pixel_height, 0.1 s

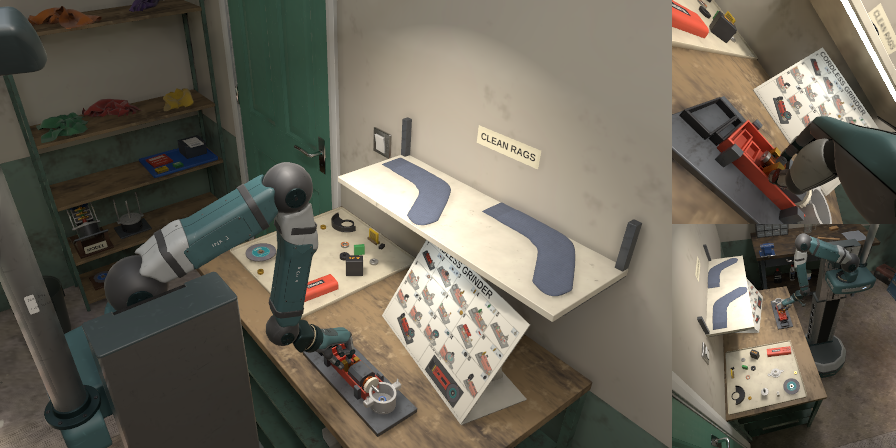R -4 1069 1031, 26 97 -3, 81 -20 54, 1, tips 15 36 125, 16 58 125, 7 45 63. Base. Camera 1139, -1 54 84, 100 2 0

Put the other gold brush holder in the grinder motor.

R343361070500500500499t501509497i501492497m500500500 B500500500
